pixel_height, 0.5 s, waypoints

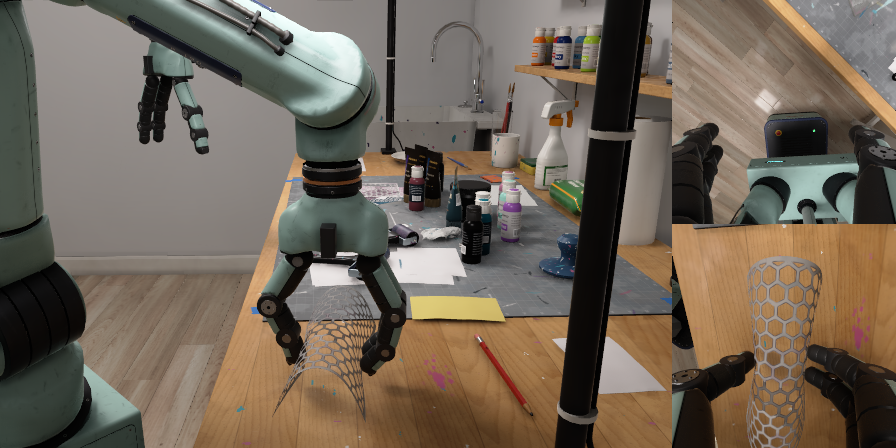R -2 323 593, 1 100 -1, 99 -2 -11, 60, tips 0 -46 176, 15 37 177, -15 37 178. L -309 177 1150, 0 100 0, 71 0 -71, 152, tips 0 92 177, 15 -91 178, -15 -91 178. Camera 370, 0 29 96, 100 1 0

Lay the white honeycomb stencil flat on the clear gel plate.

R336334061500499500501t500499500i500500500m500500500 L173137194
